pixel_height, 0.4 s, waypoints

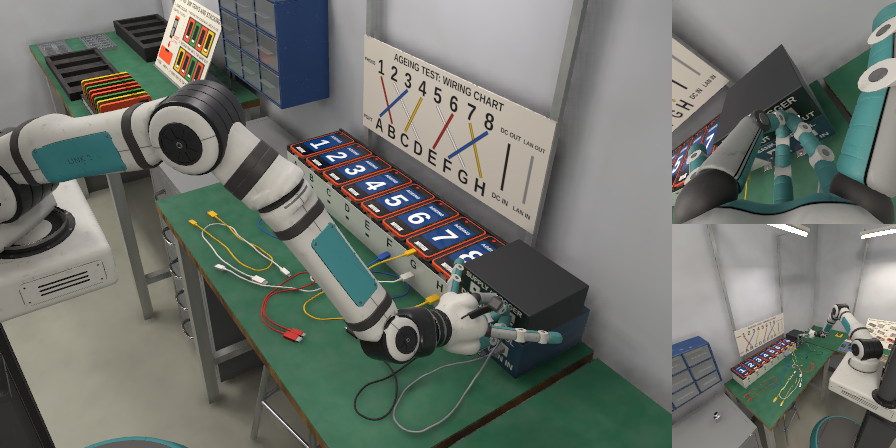R 277 722 774, 81 29 51, -25 96 -15, 0, tips 0 -5 146, 111 -36 130, 6 6 149, -6 6 148, -112 -36 130. Base. Camera 861, -1 57 82, 100 1 0

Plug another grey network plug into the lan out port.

R492317139497500505500t500504498i492503507m495497496r505497496l509503507 B500500500
